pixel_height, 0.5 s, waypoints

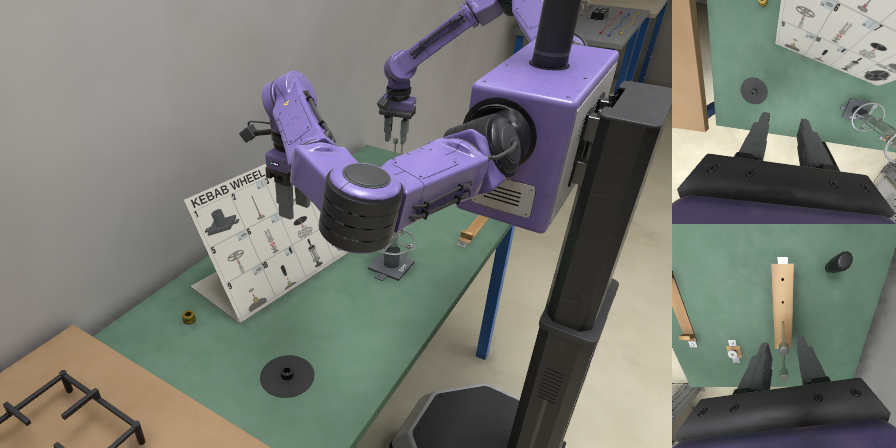R 173 670 1490, 0 100 0, -92 0 39, 36. L -80 537 886, -1 100 0, 56 1 83, 40. Base. Camera 865, 0 55 84, 100 0 0

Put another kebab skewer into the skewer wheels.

R395137193500498500464 L294205328500499499500 B500500499
